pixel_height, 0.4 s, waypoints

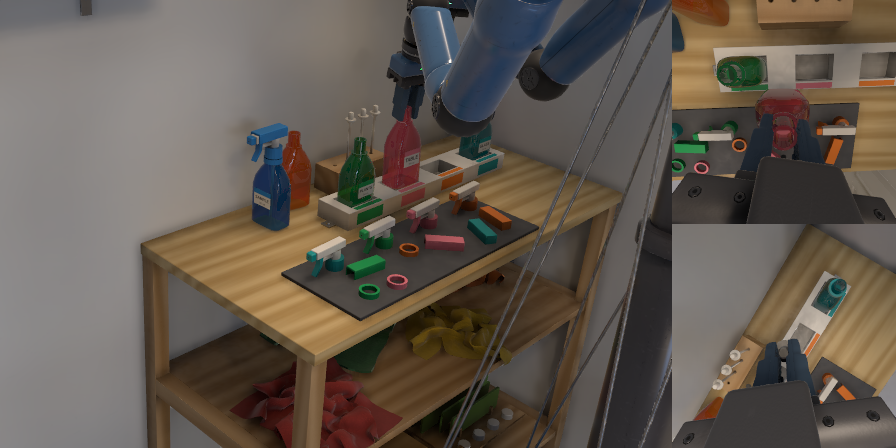R 263 487 1906, 3 91 41, 100 -1 -6, 11. L 183 594 1706, -7 99 14, 83 -2 55, 25. Base. Camera 828, 3 45 89, 100 -7 0

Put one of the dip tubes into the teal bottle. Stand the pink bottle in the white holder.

R480025355502499500497 L406107212502497504495 B500500500
